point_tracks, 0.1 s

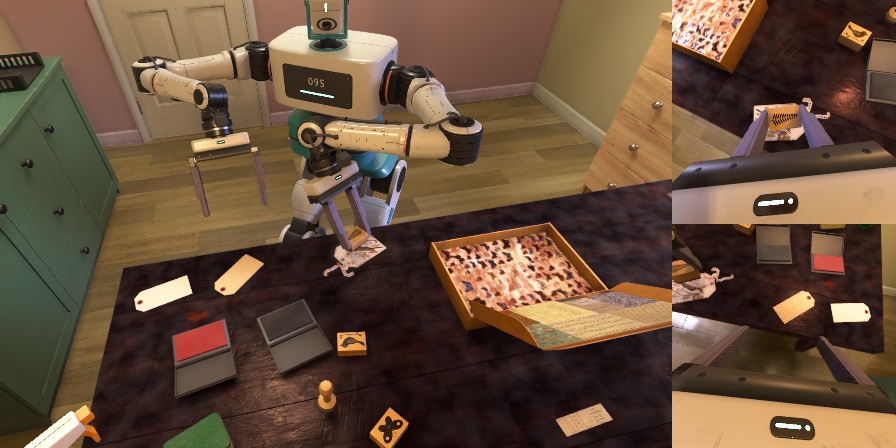R -243 -44 971, 18 97 16, -96 21 -18, 128. L 46 30 943, 36 88 32, -72 48 -50, 55. Camera 732, -2 -73 -69
0: (223.4, 155.4, 0.952)
1: (265.0, 198.8, 0.985)
2: (203.4, 211.1, 0.958)
10: (336.0, 189.7, 0.905)
11: (343.1, 243.9, 0.924)
12: (365.3, 228.0, 0.962)

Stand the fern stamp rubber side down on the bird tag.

0: (223.5, 155.5, 0.952)
1: (265.0, 198.9, 0.985)
2: (203.5, 211.2, 0.958)
10: (340.1, 191.5, 0.924)
11: (349.9, 243.0, 0.948)
12: (367.7, 228.8, 0.982)
